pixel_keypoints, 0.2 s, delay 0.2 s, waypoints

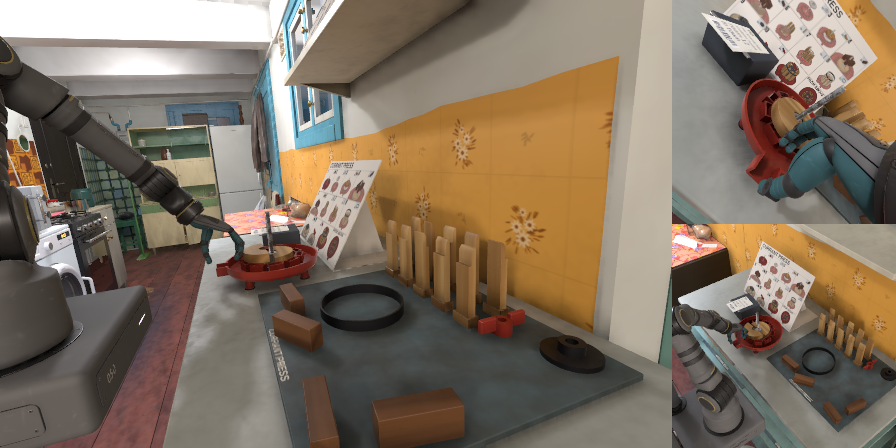R -272 80 779, 8 98 20, 95 -14 29, 51, tips 13 7 105, 17 70 105, 3 71 105. Base. Camera 282, -8 -98 -20

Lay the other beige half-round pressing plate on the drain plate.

R386474507378551505410542508t500499500i500501500m501501500 B500500500
